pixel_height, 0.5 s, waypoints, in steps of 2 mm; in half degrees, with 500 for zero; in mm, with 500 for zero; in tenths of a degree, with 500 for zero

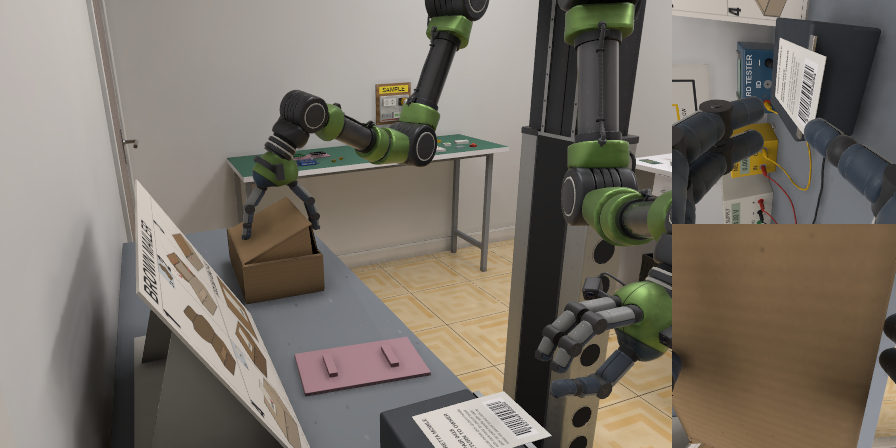R -122 346 1015, 5 100 -8, 94 -2 34, 124, tips 0 -74 145, 12 68 146, -12 68 147. L 223 330 474, -90 31 -32, 29 95 10, 24, tips 0 21 145, 12 -20 146, -12 -20 147. Base. Camera 1376, -1 32 95, 100 4 0

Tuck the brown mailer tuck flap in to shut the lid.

R283230510505500487484t500508502i500500500m500500500 L559370523500500500501t500500500i500500500m500500500 B500500500
